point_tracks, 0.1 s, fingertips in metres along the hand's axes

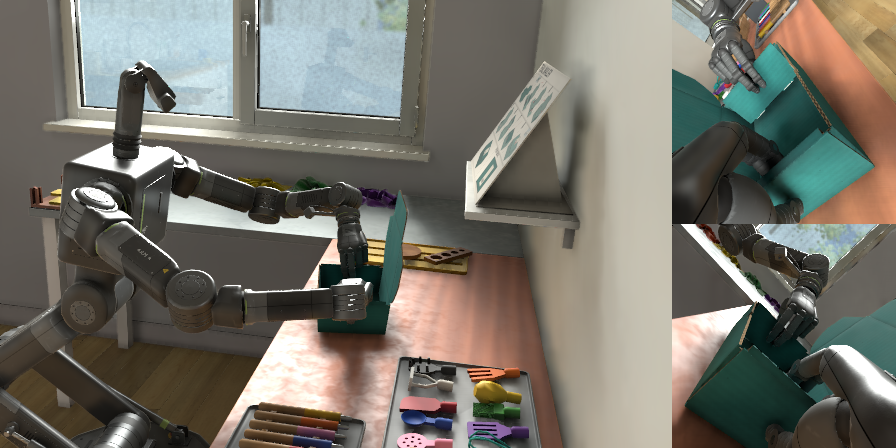R 35 205 1614, 12 66 74, 2 -75 66, 18, tips 15 33 123, 23 66 125, 7 66 125, -10 42 59, -21 41 53. L 36 139 1837, 13 98 17, -1 -17 99, 6, tips 17 -35 123, 23 -56 122, 6 -56 123, -10 -43 54, -22 -42 51. Base. Camera 731, 4 -95 -30
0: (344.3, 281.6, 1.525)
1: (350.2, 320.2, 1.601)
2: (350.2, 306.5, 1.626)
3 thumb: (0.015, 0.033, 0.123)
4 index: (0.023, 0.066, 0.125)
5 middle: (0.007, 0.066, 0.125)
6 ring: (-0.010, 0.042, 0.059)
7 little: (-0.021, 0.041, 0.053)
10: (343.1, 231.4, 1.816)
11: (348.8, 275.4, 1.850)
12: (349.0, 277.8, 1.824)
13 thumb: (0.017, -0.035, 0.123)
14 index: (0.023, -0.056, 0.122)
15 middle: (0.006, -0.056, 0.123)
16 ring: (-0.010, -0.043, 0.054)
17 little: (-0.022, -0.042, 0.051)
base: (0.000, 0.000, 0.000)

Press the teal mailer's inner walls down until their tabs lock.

0: (344.5, 287.6, 1.536)
1: (349.7, 325.1, 1.613)
2: (349.7, 318.1, 1.627)
3 thumb: (0.017, 0.047, 0.118)
4 index: (0.022, 0.059, 0.123)
5 middle: (0.005, 0.055, 0.121)
6 ring: (-0.010, 0.043, 0.057)
7 little: (-0.021, 0.042, 0.052)
10: (342.8, 239.7, 1.821)
11: (346.8, 283.7, 1.852)
12: (347.0, 285.8, 1.833)
13 thumb: (0.017, -0.051, 0.117)
14 index: (0.022, -0.054, 0.122)
15 middle: (0.006, -0.052, 0.121)
16 ring: (-0.010, -0.043, 0.055)
